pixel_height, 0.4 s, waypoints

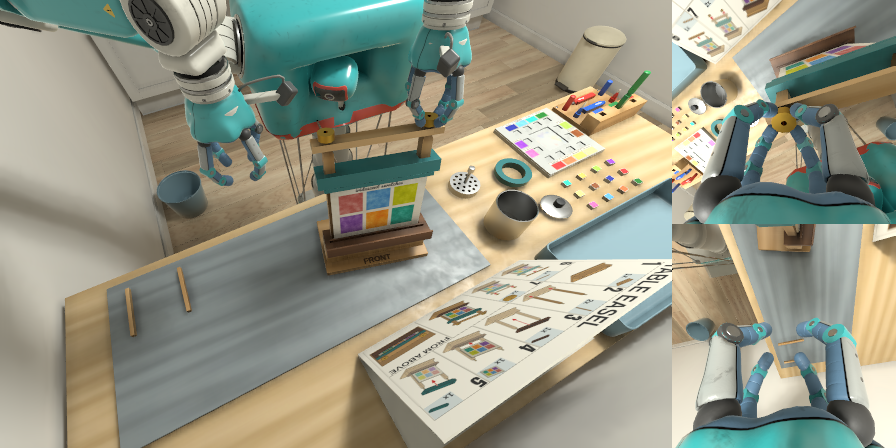R -152 340 332, 0 100 0, -53 0 -85, 40, tips 0 -27 123, 27 0 123, 0 27 123, -27 0 123. L 143 325 424, 3 98 -19, -80 -9 -60, 24, tips 0 18 124, 19 0 124, 0 -19 124, -20 0 123. Base. Camera 646, -2 83 55, 100 2 0

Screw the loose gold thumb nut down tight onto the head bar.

R239165306500500500499t500500500i500500500m500500500r500500500 L429115318500505499482t500479489i473500483m500527484r526500486 B500500500
